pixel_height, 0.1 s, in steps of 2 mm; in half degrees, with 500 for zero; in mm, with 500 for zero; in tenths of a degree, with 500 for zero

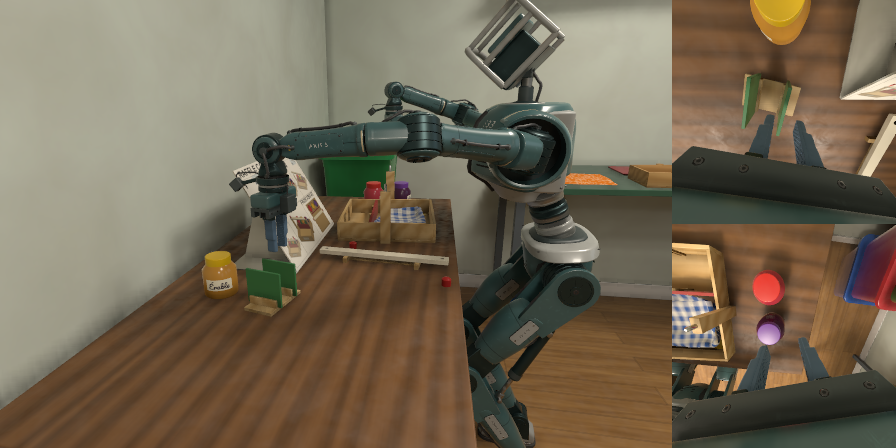R 216 217 1706, -1 100 -1, -12 1 99, 41. L -140 321 901, 0 100 -1, 43 1 90, 28. Base. Camera 1248, -1 30 96, 100 3 0

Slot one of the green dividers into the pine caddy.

R392145516 L277244462500500500500 B500500500
